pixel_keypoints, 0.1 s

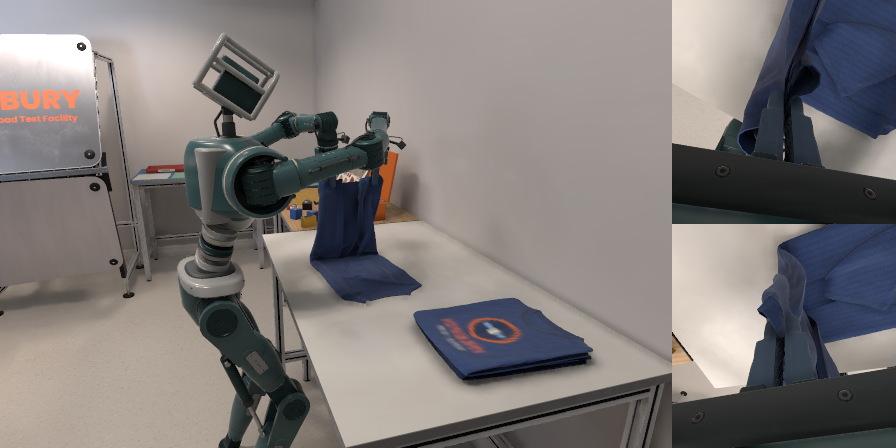R 136 -153 1519, -4 92 40, 20 40 -89, 4. L -15 -138 1459, 8 89 45, 56 33 -76, 4. Base. Camera 581, -1 -96 -28

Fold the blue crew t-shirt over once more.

R543385485539434485540437491 L495389485499441491496440485 B500500500
